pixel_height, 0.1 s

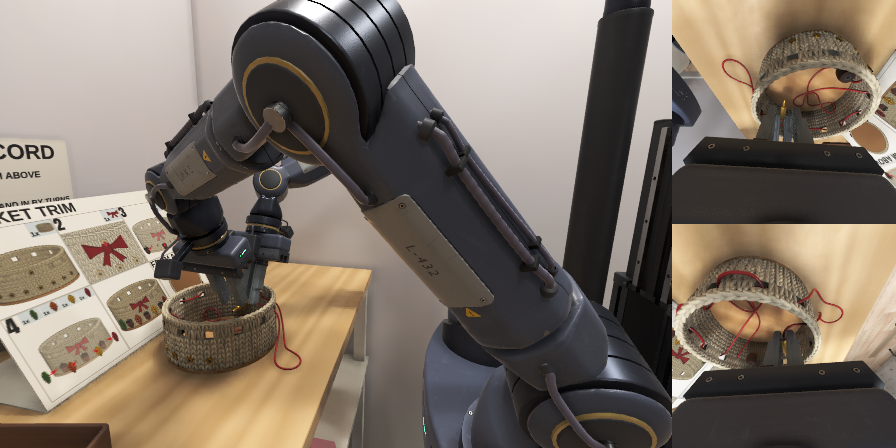R -160 261 589, -13 91 -38, 95 0 -33, 7. L -176 238 542, 14 91 40, -95 0 33, 22. Base. Camera 347, 0 20 98, 100 -1 0

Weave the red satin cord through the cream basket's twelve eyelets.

R248299082500483500493 L235295114500477500500 B500500500
